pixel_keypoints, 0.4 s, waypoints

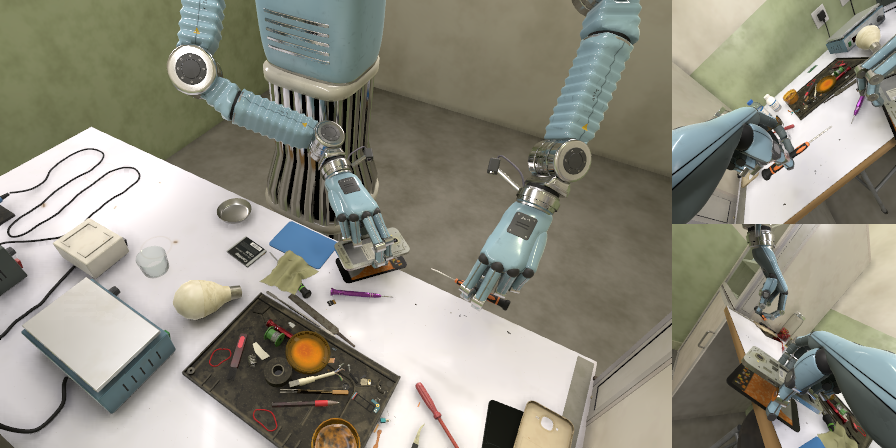R 69 51 836, 11 87 49, 35 43 -83, 74, tips 16 41 128, 26 132 128, 7 132 127, -10 64 58, -22 63 51. L 248 111 715, -2 69 72, 58 -58 57, 6, tips 16 -78 126, 26 -100 126, 6 -100 127, -10 -64 58, -22 -62 51. Camera 679, 2 -69 -72

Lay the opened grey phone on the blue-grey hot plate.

R529453494526520488542548502t500506501i500495500m500493500r500501500l501499500 L663526500644590498640601502t502483494i498509498m499509497r500500500l502500500
